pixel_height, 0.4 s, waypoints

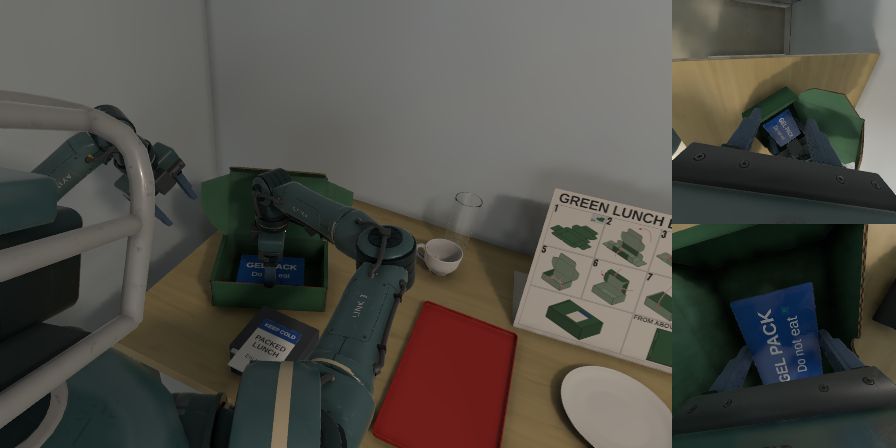R -73 675 735, 1 100 0, 2 0 -100, 90. L -259 529 737, 32 90 30, 53 -44 72, 60. Base. Camera 719, 6 59 80, 100 -9 0

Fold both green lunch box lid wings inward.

R272268046500500500511 L177206189500499499495 B500500500
